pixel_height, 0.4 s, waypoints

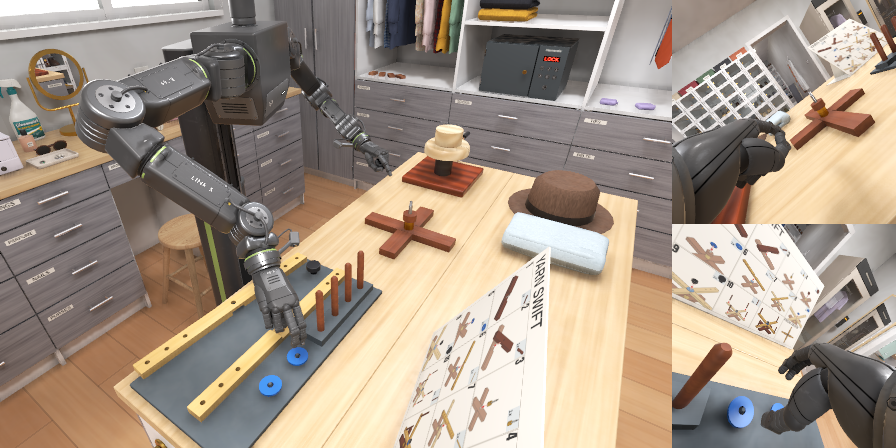R -88 534 491, 9 97 -21, 47 -22 -85, 50, tips 12 8 105, 20 71 106, 6 71 106, -9 34 55, -18 32 50. L 132 553 1158, 23 89 -39, -67 44 60, 0, tips 28 -66 79, 24 -92 102, 4 -33 54, -8 -32 49, -18 -32 46. Base. Camera 629, -1 54 84, 100 1 0

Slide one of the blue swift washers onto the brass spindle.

R268371057525517507501t500500500i500500500m500500500l500500499 L379175076t500500500i500500500m500500500r500500500l500500500 B500500500
